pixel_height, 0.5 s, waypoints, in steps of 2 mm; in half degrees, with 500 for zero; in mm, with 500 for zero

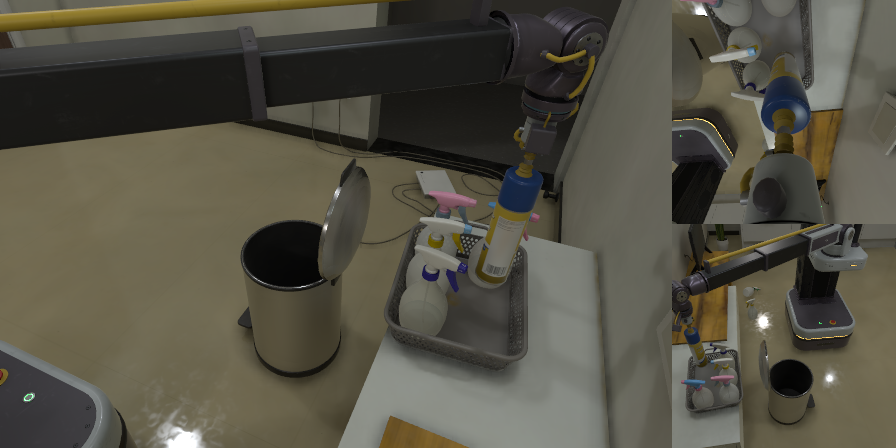R 293 347 568, 0 100 0, 96 0 -28, 0. Camera 1051, 1 62 78, 100 -2 0

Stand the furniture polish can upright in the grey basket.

R504229296500500500500
